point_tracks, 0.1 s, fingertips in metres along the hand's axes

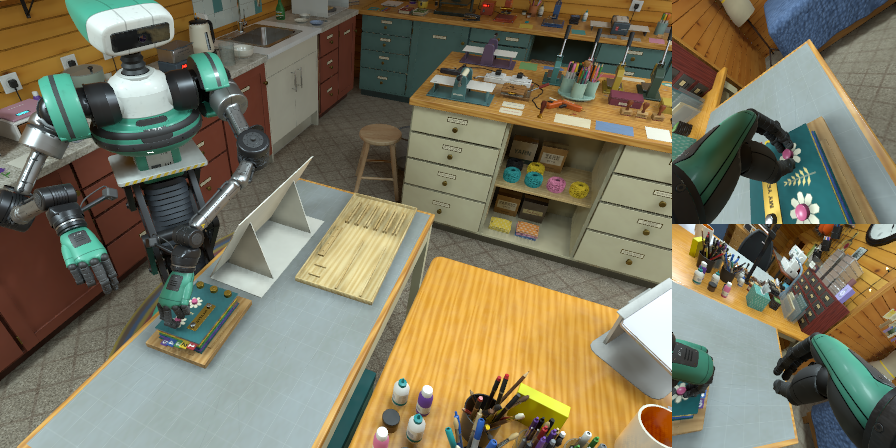R -502 135 957, 14 89 43, 64 25 -72, 4, tips 15 37 124, 23 56 126, 6 56 126, -10 40 66, -21 39 60. L -418 245 1140, -1 78 62, 26 -60 76, 12, tips 14 -33 125, 24 -59 125, 6 -62 126, -10 -42 56, -22 -42 51. Base. Camera 977, 1 -79 -61
0: (86.6, 236.5, 0.905)
1: (106.4, 282.2, 0.966)
2: (109.2, 286.0, 0.949)
3 thumb: (0.015, 0.037, 0.124)
4 index: (0.023, 0.056, 0.126)
5 middle: (0.006, 0.056, 0.126)
6 ring: (-0.010, 0.040, 0.066)
7 little: (-0.021, 0.039, 0.060)
10: (165.8, 284.3, 1.066)
11: (179.4, 311.4, 1.153)
12: (172.8, 320.8, 1.128)
13 thumb: (0.014, -0.033, 0.125)
14 index: (0.024, -0.059, 0.125)
15 middle: (0.006, -0.062, 0.126)
16 ring: (-0.010, -0.042, 0.056)
17 little: (-0.022, -0.042, 0.051)
base: (0.000, 0.000, 0.000)

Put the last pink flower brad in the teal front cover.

0: (86.5, 236.5, 0.905)
1: (106.4, 282.2, 0.966)
2: (109.2, 286.0, 0.949)
3 thumb: (0.015, 0.037, 0.125)
4 index: (0.023, 0.055, 0.125)
5 middle: (0.006, 0.055, 0.126)
6 ring: (-0.010, 0.041, 0.066)
10: (165.7, 284.3, 1.066)
11: (180.2, 310.2, 1.156)
12: (171.9, 322.1, 1.125)
13 thumb: (0.014, -0.028, 0.125)
14 index: (0.024, -0.064, 0.125)
15 middle: (0.006, -0.065, 0.125)
16 ring: (-0.010, -0.040, 0.061)
17 little: (-0.021, -0.039, 0.055)
